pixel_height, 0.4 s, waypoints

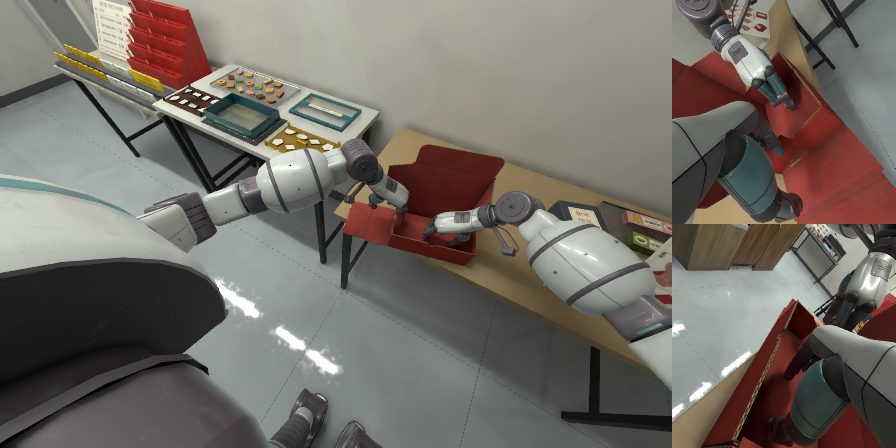R 339 697 432, 5 98 17, -95 -1 30, 40, tips 22 16 153, 21 99 155, 8 54 93. L 170 653 525, 3 95 31, -97 -5 25, 39, tips 21 -16 153, 22 -98 155, 9 -54 93. Base. Camera 721, 0 82 58, 100 0 0

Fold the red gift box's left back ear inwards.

R438241010499500501498t504501501i501499500m500500500 L400204068507502506501t501500500i499498500m500500500 B500500500
